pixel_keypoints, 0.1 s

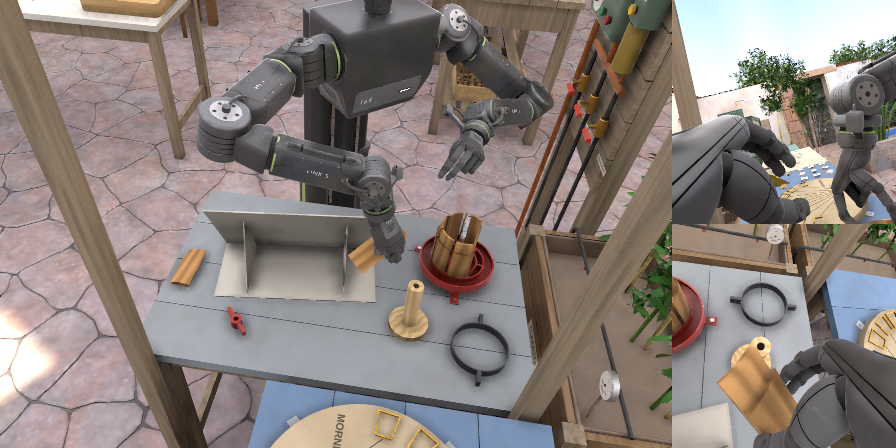R 102 44 1126, -21 34 92, 60 78 -15, 44, tips 12 9 104, 20 65 105, 5 67 105, -8 35 47, -18 35 42. L 231 -107 1098, -60 80 5, -4 -9 99, 29, tips 13 -18 105, 20 -60 106, 6 -60 105, -9 -34 55, -18 -33 50. Base. Camera 1837, 3 -72 -69

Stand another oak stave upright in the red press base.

R588475479559486480576509489t501521497i499489498m500489498r500500500l500500500 L641355500604424497609423503t500500500i500500500m500501500r500500500l500500500 B500500500
